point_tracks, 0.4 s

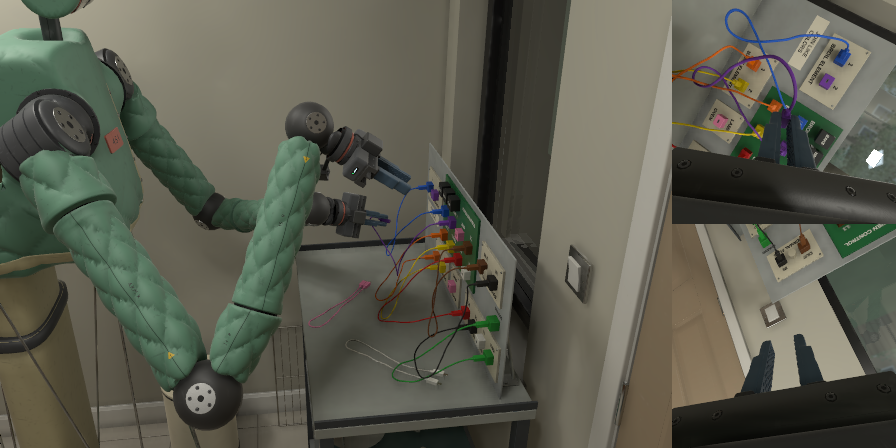R 127 -78 1243, 84 47 28, 7 -60 80, 24. L 122 -11 1747, 86 13 49, 19 -98 -7, 9. Base. Camera 983, -2 -90 -44
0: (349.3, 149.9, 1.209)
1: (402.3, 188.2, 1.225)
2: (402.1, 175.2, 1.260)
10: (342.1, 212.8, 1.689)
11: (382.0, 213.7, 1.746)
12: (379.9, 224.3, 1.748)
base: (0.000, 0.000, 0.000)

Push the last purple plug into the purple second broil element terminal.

0: (349.6, 150.1, 1.209)
1: (402.7, 188.3, 1.225)
2: (402.4, 175.3, 1.261)
10: (369.0, 209.1, 1.722)
11: (393.9, 193.6, 1.807)
12: (393.7, 200.6, 1.815)
